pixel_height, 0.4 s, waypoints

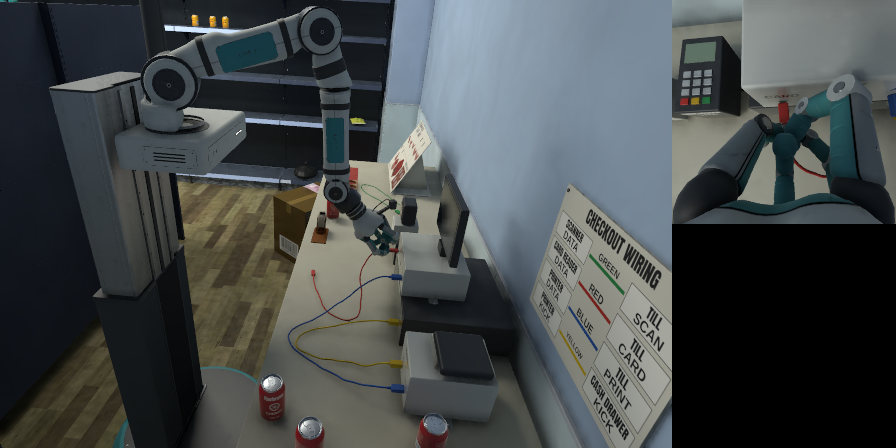R 196 629 1056, 68 74 -4, -66 58 -47, 17, tips 0 17 120, 19 -10 106, 4 11 135, 13 -17 88, -9 1 134. Base. Camera 760, 2 46 89, 100 -5 0

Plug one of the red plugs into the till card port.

R392247134500500499485t500502498i500500499m492490491r499500505l511501492 B500500500
